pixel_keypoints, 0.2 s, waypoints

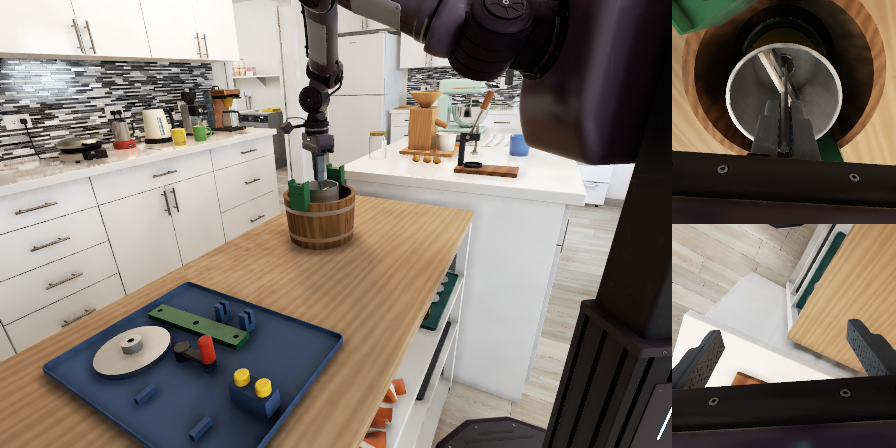R 476 -349 838, 3 92 38, -100 6 -4, 110. L -48 -136 992, 4 92 39, -46 -33 83, 8. Base. Camera 440, -3 -92 -38

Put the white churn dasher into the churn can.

R704198500721281500669284500 L480364500479426504485430497 B500500500
